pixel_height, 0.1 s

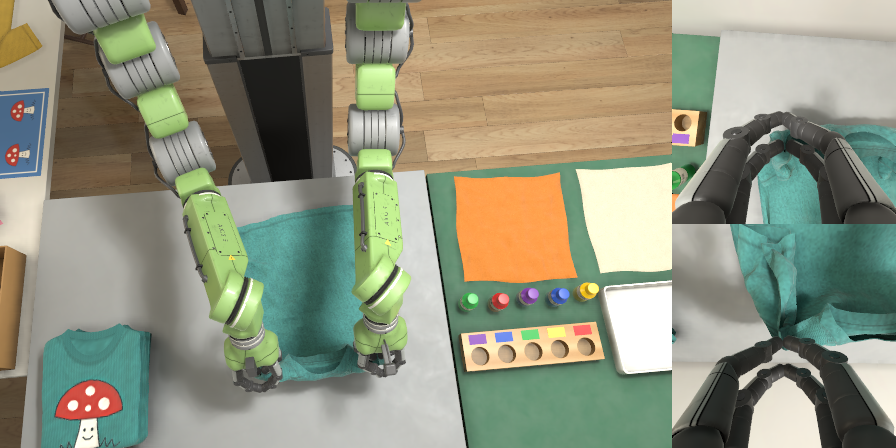R -138 1045 43, 5 91 -42, 99 0 14, 0, tips 18 -8 147, 18 7 148, -18 4 147, -18 -5 147. L 86 1046 71, 5 91 -41, -99 0 -13, 0, tips 18 3 147, 18 -6 149, -18 -6 147, -18 9 147. Base. Camera 1179, 0 95 32, 100 0 0

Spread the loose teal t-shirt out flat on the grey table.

R262387114500500500500t500534477i500455464m500458465r500541466 L379372113499500500500t500468476i500548460m500543465r500454465 B500500500
